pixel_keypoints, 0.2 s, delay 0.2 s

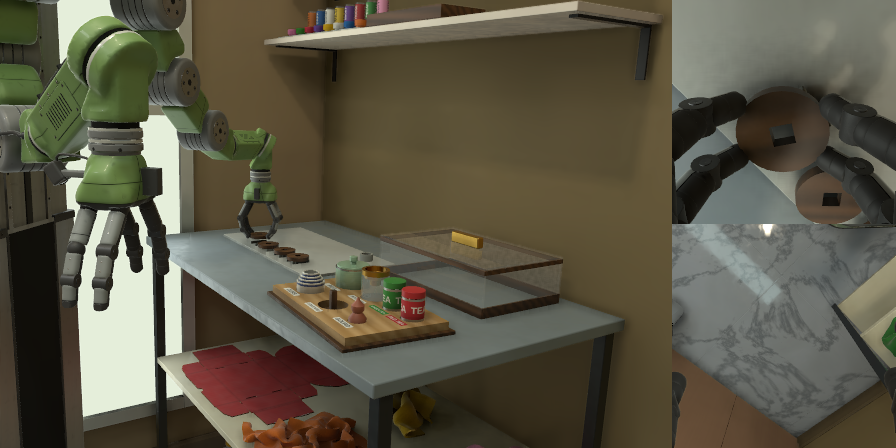R -255 65 764, -3 98 19, 19 -18 96, 126, tips 18 -74 147, 18 74 147, -18 74 147, -18 -74 147. L -218 25 1855, -3 98 19, 99 5 -12, 41, tips 19 28 146, 18 -30 146, -18 -30 146, -18 29 146. Base. Camera 429, 3 -98 -19

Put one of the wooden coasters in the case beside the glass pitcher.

R282430499 L439436467447500471430499465t500491498i500512497m500514497r500487497 B500500500
